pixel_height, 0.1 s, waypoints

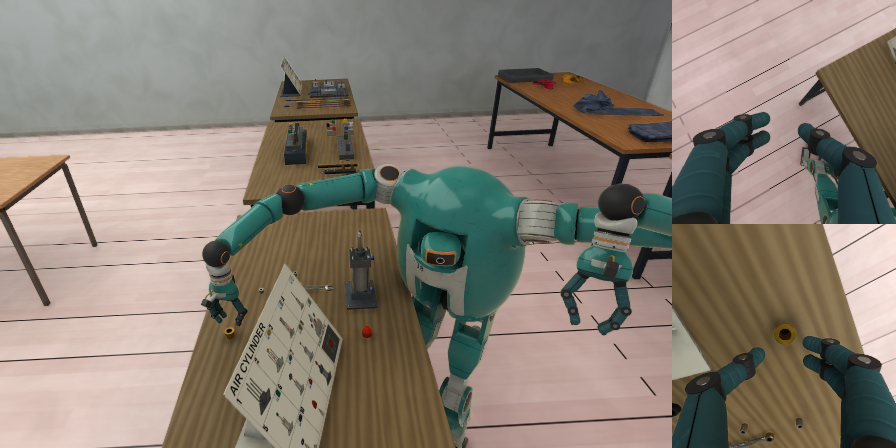R -346 873 947, -1 100 1, -92 -1 39, 41, tips 0 -30 146, 12 28 147, -12 29 146. L 474 601 619, -20 91 -38, -87 2 49, 30, tips 0 24 146, 12 -23 147, -12 -23 147. Base. Camera 940, -2 51 86, 100 3 0

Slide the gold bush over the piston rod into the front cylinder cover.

R228322056500500500491t500507498i500495499m500495499 L589320338500500500499t500501500i500499500m500499500 B500500499
